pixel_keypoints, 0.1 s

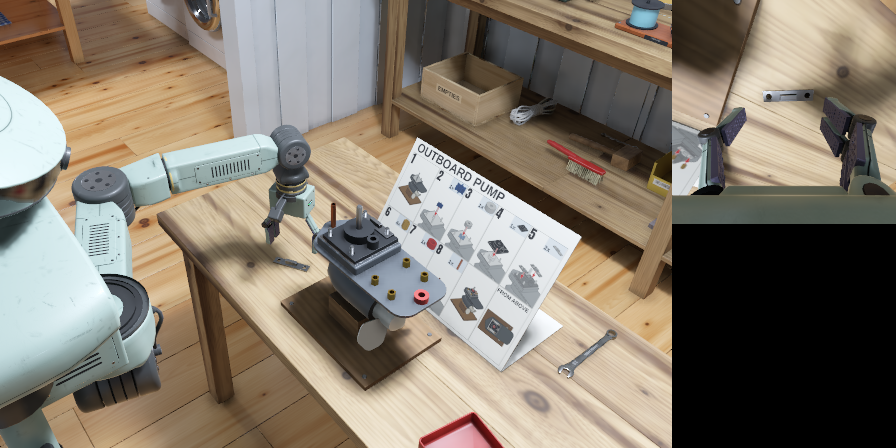R -92 38 1440, 0 77 63, -91 -26 32, 94. Base. Camera 1008, 0 -78 -63

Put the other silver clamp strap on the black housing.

R452472508478545508432525506 B500500500
